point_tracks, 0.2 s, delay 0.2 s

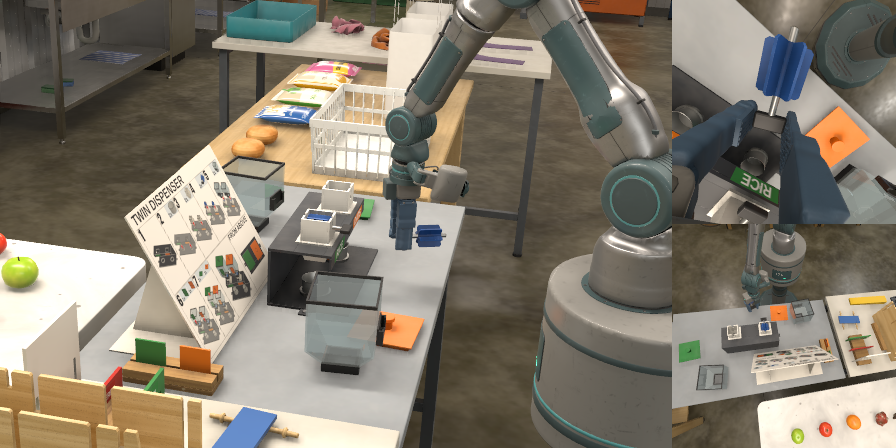R 134 38 1932, -4 92 39, 17 39 -91, 34. Base. Camera 888, 4 -92 -38
0: (405.8, 185.8, 1.885)
1: (398.8, 236.5, 1.956)
2: (405.1, 247.5, 1.907)
base: (0.000, 0.000, 0.000)

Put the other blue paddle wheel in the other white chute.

0: (399.7, 163.8, 1.903)
1: (398.8, 218.7, 1.956)
2: (393.2, 221.5, 1.941)
